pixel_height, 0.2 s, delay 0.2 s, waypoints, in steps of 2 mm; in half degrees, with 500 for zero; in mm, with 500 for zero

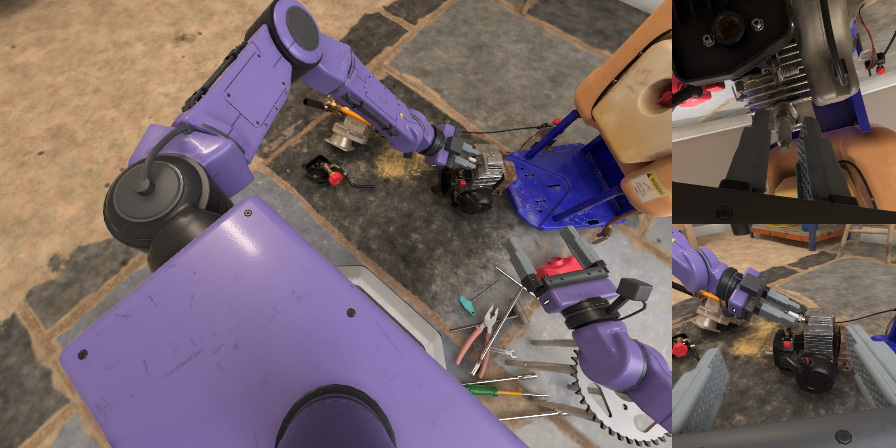R 377 502 175, -15 20 97, 98 -11 17, 94. L 345 623 438, 88 47 -3, 24 -40 88, 24. Camera 806, 0 92 38, 100 0 0

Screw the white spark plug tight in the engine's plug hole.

R539240152 L469158092389441504500
